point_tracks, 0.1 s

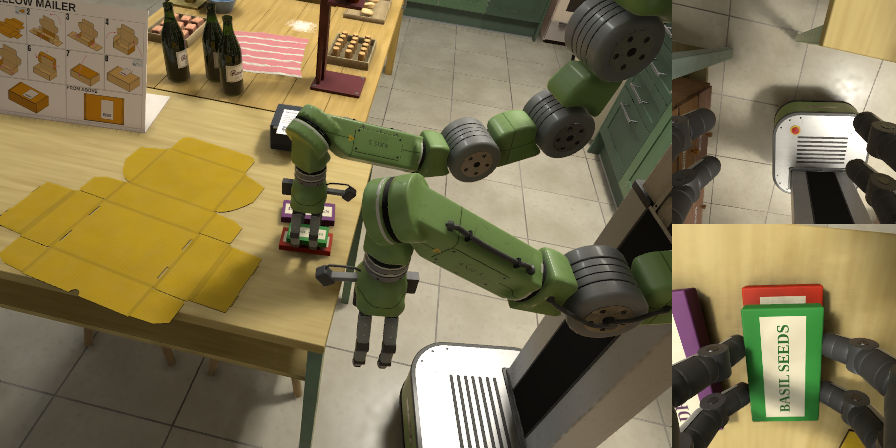R -61 17 1008, -8 71 70, -10 69 -71, 44, tips 18 -30 147, 18 30 147, -18 30 146, -18 -30 146. L 52 162 735, -9 71 70, 3 -70 71, 90, tips 18 53 147, 18 -53 147, -18 -53 147, -18 53 147. Base. Camera 1538, 9 -71 -70
0: (308.5, 188.1, 0.924)
1: (308.2, 220.7, 1.031)
2: (303.9, 242.2, 0.985)
3: (0.018, -0.030, 0.147)
4: (0.018, 0.030, 0.147)
5: (-0.018, 0.030, 0.146)
6: (-0.018, -0.030, 0.146)
10: (380.7, 278.8, 0.651)
11: (368.0, 298.7, 0.775)
12: (369.7, 360.1, 0.696)
13: (0.018, 0.053, 0.147)
14: (0.018, -0.053, 0.147)
15: (-0.018, -0.053, 0.147)
16: (-0.018, 0.053, 0.147)
base: (0.000, 0.000, 0.000)

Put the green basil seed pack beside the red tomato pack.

0: (308.5, 190.2, 0.928)
1: (307.6, 224.8, 1.030)
2: (304.3, 241.4, 0.995)
3: (0.018, -0.027, 0.146)
4: (0.018, 0.026, 0.146)
5: (-0.018, 0.026, 0.145)
6: (-0.018, -0.026, 0.145)
10: (380.9, 278.6, 0.651)
11: (368.1, 298.6, 0.775)
12: (369.7, 359.9, 0.696)
16: (-0.018, 0.054, 0.147)
